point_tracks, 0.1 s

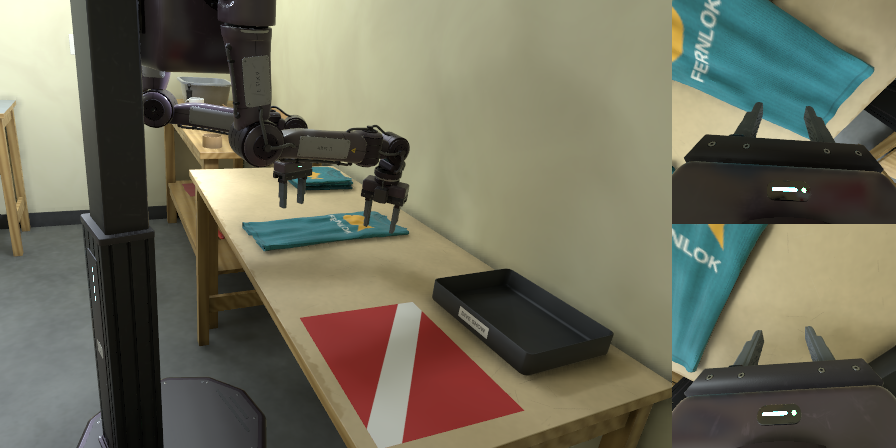R 114 2 1287, -11 90 42, 92 25 -29, 60. L -126 -65 1408, -7 94 34, -64 22 -74, 60. Base. Camera 1346, 9 -93 -36
0: (385.6, 180.7, 1.236)
1: (364.1, 219.8, 1.299)
2: (393.1, 227.5, 1.275)
10: (292.7, 159.3, 1.368)
11: (280.8, 203.0, 1.379)
12: (300.5, 198.0, 1.437)
base: (0.000, 0.000, 0.000)

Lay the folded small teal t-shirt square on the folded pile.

0: (378.6, 179.1, 1.251)
1: (357.0, 218.7, 1.307)
2: (386.5, 224.7, 1.294)
10: (296.4, 158.6, 1.384)
11: (284.2, 201.6, 1.397)
12: (304.8, 197.1, 1.452)
